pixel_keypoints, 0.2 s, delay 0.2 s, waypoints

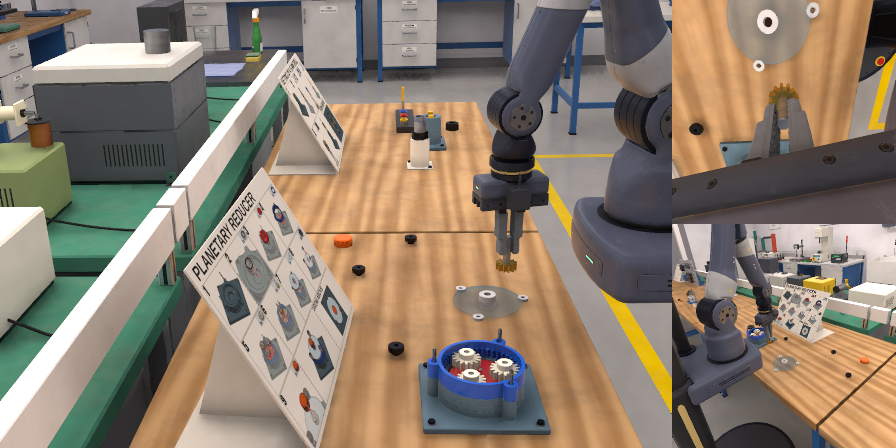R 281 36 1307, 3 93 36, 98 -10 16, 11. Base. Camera 655, -3 -93 -36

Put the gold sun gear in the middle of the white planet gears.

R663460423653573426665571425 B500499500
